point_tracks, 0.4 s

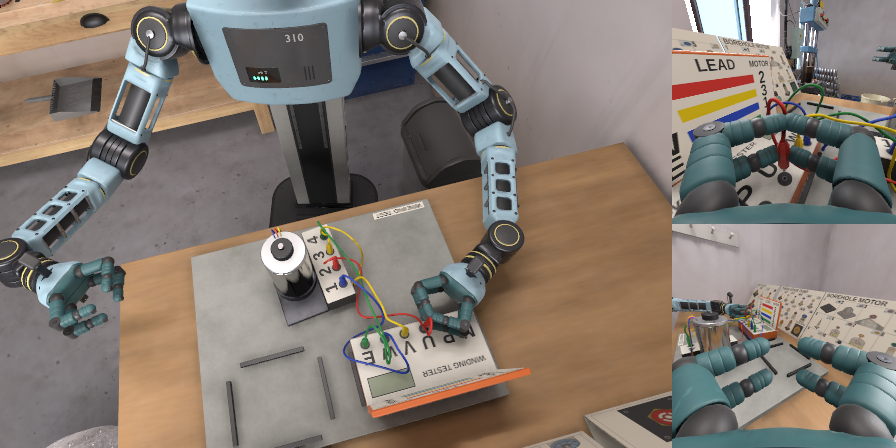R -364 134 673, 92 30 -25, -39 77 -50, 23, tips 19 -20 109, 19 20 109, -19 20 109, -19 -20 109. L 153 174 713, -72 63 -30, -70 -61 38, 0, tips 19 6 109, 19 -4 109, -19 -11 108, -19 11 108. Base. Camera 848, -7 -47 -88
0: (55.9, 280.8, 0.702)
1: (120.1, 294.0, 0.683)
2: (102.6, 317.1, 0.662)
3: (0.019, -0.020, 0.109)
4: (0.019, 0.020, 0.109)
5: (-0.019, 0.020, 0.109)
6: (-0.019, -0.020, 0.109)
10: (466.9, 277.3, 0.748)
11: (419.3, 319.8, 0.716)
12: (428.3, 327.9, 0.709)
13: (0.019, 0.006, 0.109)
14: (0.019, -0.004, 0.109)
15: (-0.019, -0.011, 0.108)
16: (-0.019, 0.011, 0.108)
base: (0.000, 0.000, 0.000)

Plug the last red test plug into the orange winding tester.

0: (56.0, 280.7, 0.702)
1: (120.1, 294.0, 0.683)
2: (102.8, 317.0, 0.662)
6: (-0.019, -0.019, 0.110)
10: (465.0, 276.6, 0.749)
11: (416.8, 320.8, 0.727)
12: (425.7, 328.7, 0.719)
13: (0.019, -0.007, 0.098)
14: (0.019, 0.013, 0.092)
15: (-0.019, 0.006, 0.093)
16: (-0.019, -0.006, 0.093)
